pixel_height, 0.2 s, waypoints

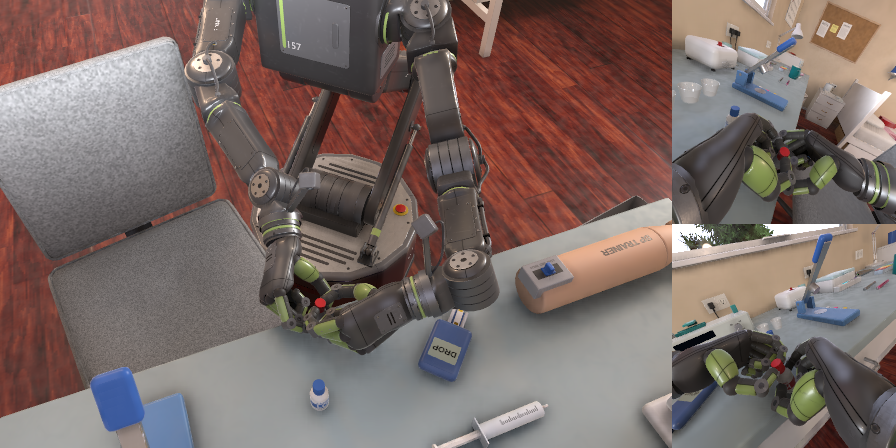R -24 704 415, 65 54 -54, -54 -17 -82, 8, tips 18 30 106, 18 62 108, 6 45 63, -10 43 56, -22 42 51. L -34 677 425, -75 49 44, 55 9 83, 3, tips 18 -33 105, 18 -59 107, 7 -43 71, -10 -40 63, -21 -39 57. Camera 720, 0 76 65, 100 1 0

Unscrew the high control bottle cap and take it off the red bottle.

R321322014500500500492t499509496i502488494m500500500r500500500l500500500 L314306043501491500497t501493498i502508497m500500497r500500498l501499498
